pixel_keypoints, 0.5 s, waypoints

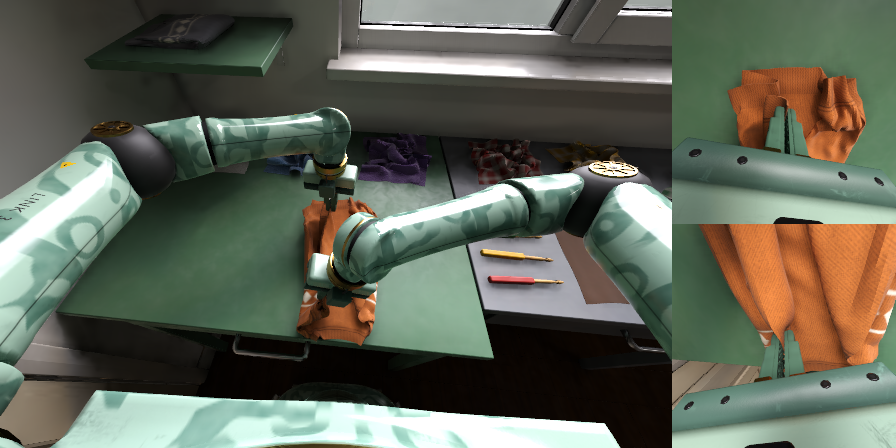R -22 139 472, -31 52 79, 95 23 22, 4. L -12 -46 594, 0 57 82, 98 16 -11, 2. Base. Head 3 55. Camera 1262, 0 -57 -82

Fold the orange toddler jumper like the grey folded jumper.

R508570505483601505492603502 L495419505498473505492472503 B500500500
